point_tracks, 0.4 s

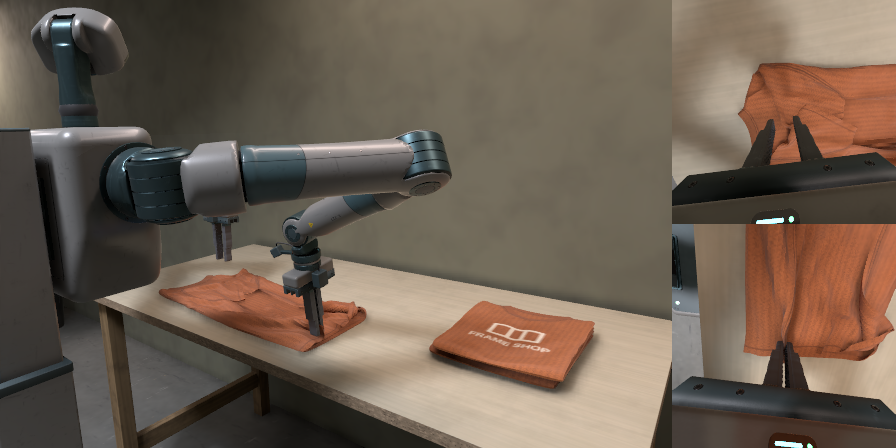R -46 254 1166, 12 95 30, 63 -30 72, 5. L -372 107 1600, 3 98 19, 77 10 -63, 34. Base. Camera 503, -3 -98 -19
0: (309.3, 282.7, 1.131)
1: (312.5, 330.3, 1.157)
2: (319.2, 325.6, 1.175)
10: (220.1, 219.8, 1.577)
11: (227.9, 256.5, 1.583)
12: (217.8, 254.2, 1.617)
base: (0.000, 0.000, 0.000)

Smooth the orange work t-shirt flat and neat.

0: (312.9, 284.1, 1.127)
1: (315.8, 331.9, 1.154)
2: (322.8, 327.0, 1.173)
10: (220.1, 219.7, 1.577)
11: (227.9, 256.5, 1.583)
12: (217.8, 254.1, 1.617)
